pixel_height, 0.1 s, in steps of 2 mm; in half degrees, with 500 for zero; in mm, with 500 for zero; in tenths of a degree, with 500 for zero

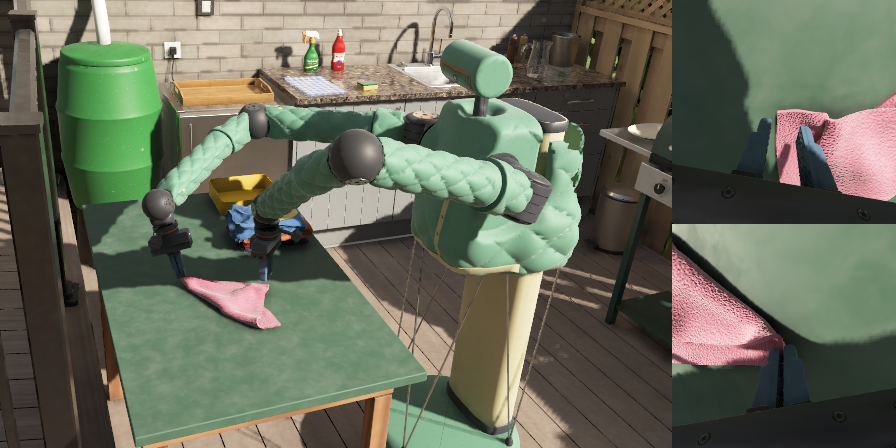R -373 1014 1711, 28 95 -11, -95 27 -12, 3. L -134 1009 1726, 0 100 0, -31 0 -95, 27. Base. Camera 1856, 3 44 90, 100 -7 0

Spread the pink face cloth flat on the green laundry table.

R180272421500500500499 L265279413500496500500 B500500500
